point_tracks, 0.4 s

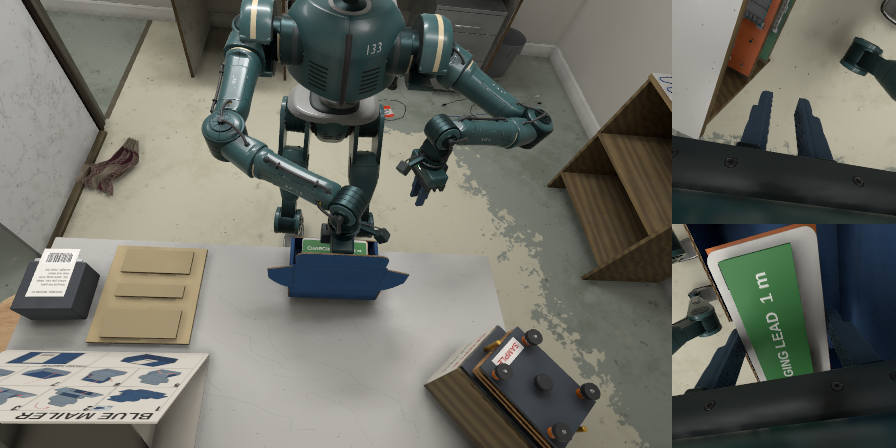R 1 72 890, -11 51 85, 0 86 -52, 76. L 214 -71 979, -9 63 77, -27 -76 59, 24. Base. Camera 1687, 10 -52 -85
0: (342.0, 227.7, 0.788)
1: (335.6, 235.3, 0.915)
2: (335.6, 271.5, 0.865)
10: (429.5, 161.5, 0.887)
11: (413.1, 190.2, 0.992)
12: (419.7, 202.1, 0.966)
base: (0.000, 0.000, 0.000)

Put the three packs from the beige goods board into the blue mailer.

0: (341.4, 231.8, 0.795)
1: (335.1, 239.9, 0.921)
2: (335.0, 273.8, 0.874)
10: (429.5, 161.4, 0.887)
11: (413.1, 190.2, 0.992)
12: (419.7, 202.0, 0.966)
